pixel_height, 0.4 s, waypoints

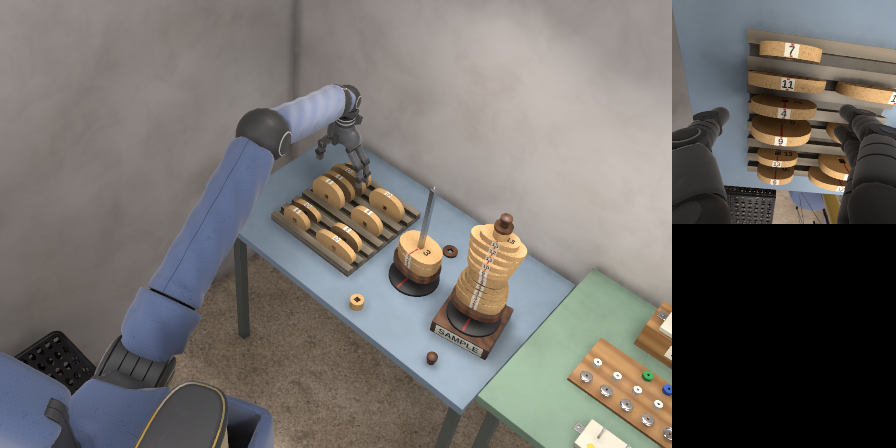R 115 1511 1652, 1 100 1, 77 0 -64, 145, tips 0 -85 176, 15 83 178, -15 83 178. Base. Camera 1645, 5 73 68, 100 -7 0

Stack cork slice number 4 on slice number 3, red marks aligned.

R340169122500500500491t500507502i500495502m500495502 B500500500
